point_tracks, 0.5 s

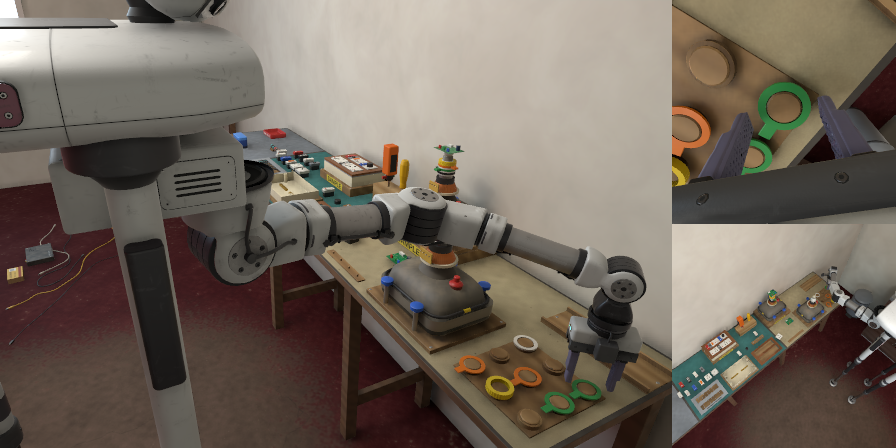R 486 297 911, -2 91 42, 95 15 -27, 62. Base. Camera 1470, 2 -90 -43
0: (605.0, 327.1, 0.860)
1: (565.4, 373.0, 0.922)
2: (612.3, 383.2, 0.900)
base: (0.000, 0.000, 0.000)

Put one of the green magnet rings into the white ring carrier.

0: (603.0, 333.6, 0.867)
1: (570.6, 380.3, 0.925)
2: (603.5, 387.3, 0.910)
